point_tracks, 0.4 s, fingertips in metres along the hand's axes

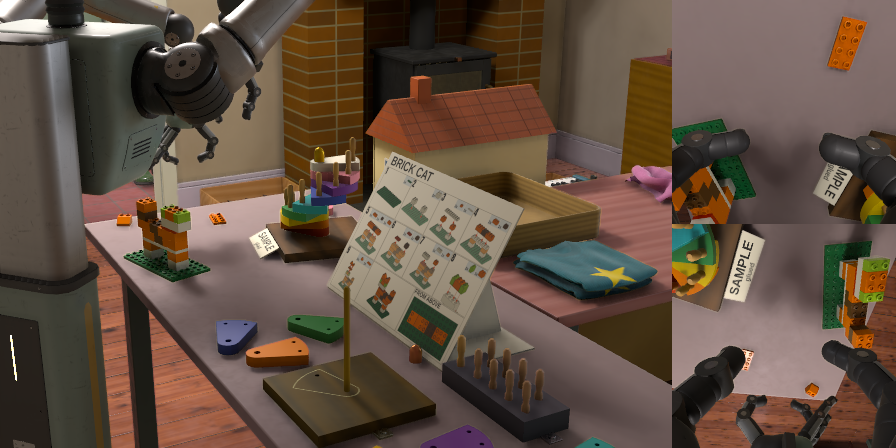R -218 -233 2062, -6 95 31, -74 16 -66, 54, tips 0 -37 145, 23 103 129, 0 35 147, -23 100 132. L -342 -142 2262, 0 95 31, 91 -13 40, 44, tips 0 32 130, 23 -103 129, 0 -30 131, -23 -99 133. Base. Camera 757, -1 -95 -32
0: (233.3, 55.7, 2.025)
1: (245.5, 111.1, 2.087)
2: (217.2, 114.2, 2.038)
3 thumb: (0.000, -0.037, 0.145)
4 index: (0.023, 0.103, 0.129)
5 middle: (0.000, 0.035, 0.147)
6 ring: (-0.023, 0.100, 0.132)
10: (184.8, 110.7, 2.225)
11: (200.4, 160.4, 2.275)
12: (173.6, 163.2, 2.249)
13 thumb: (0.000, 0.032, 0.130)
14 index: (0.023, -0.103, 0.129)
15 middle: (0.000, -0.030, 0.131)
16 ring: (-0.023, -0.099, 0.133)
base: (0.000, 0.000, 0.000)

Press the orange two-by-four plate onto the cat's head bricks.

0: (278.7, 55.0, 2.066)
1: (289.8, 109.2, 2.128)
2: (262.9, 112.5, 2.079)
4 index: (0.023, 0.102, 0.129)
6 ring: (-0.023, 0.104, 0.128)
10: (204.4, 138.7, 2.291)
11: (219.9, 186.5, 2.340)
12: (193.4, 189.3, 2.318)
13 thumb: (0.000, 0.032, 0.129)
14 index: (0.023, -0.102, 0.129)
16 ring: (-0.023, -0.100, 0.131)
